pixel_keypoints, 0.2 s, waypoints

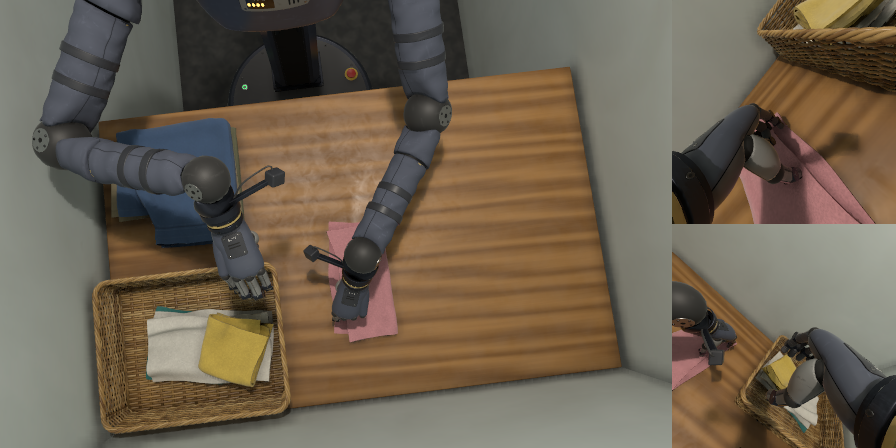R -142 78 903, 6 29 96, 30 91 -29, 65, tips 15 7 124, 21 87 125, 4 87 125, -13 88 121, -28 90 109. L 15 175 1139, 0 8 100, 22 -97 8, 48, tips 15 -4 125, 15 -91 126, 6 -44 74, -10 -40 65, -22 -39 59. Base. Camera 1169, 0 -10 -100

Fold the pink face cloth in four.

R408540500418532499429592502t500501500i500500500m500500500r500500500l500500500 L506616502507593502503628503t501492500i500507500m500500497r500500497l500500497 B500500500
